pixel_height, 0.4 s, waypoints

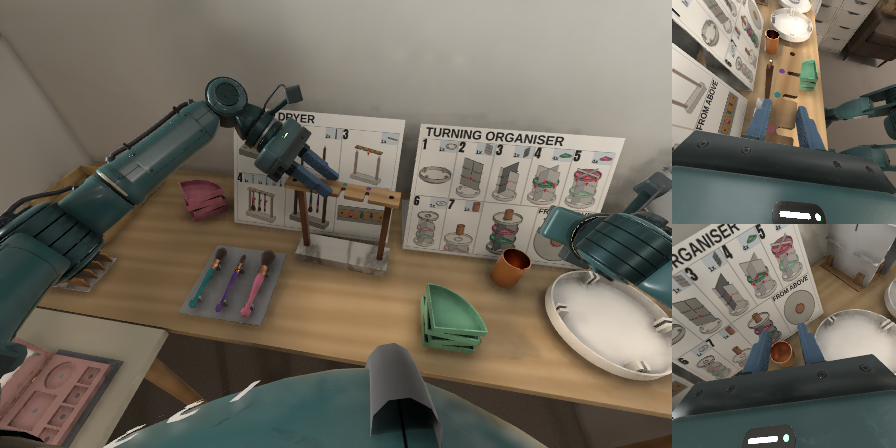R 404 363 342, 45 57 68, 83 2 -56, 37. L -14 322 417, 77 60 -21, -26 0 -97, 35. Base. Head 10 46. Camera 575, 0 72 70, 100 0 0

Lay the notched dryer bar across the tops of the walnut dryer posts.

R570228212 L330175247500497498466 B500500500 E499499
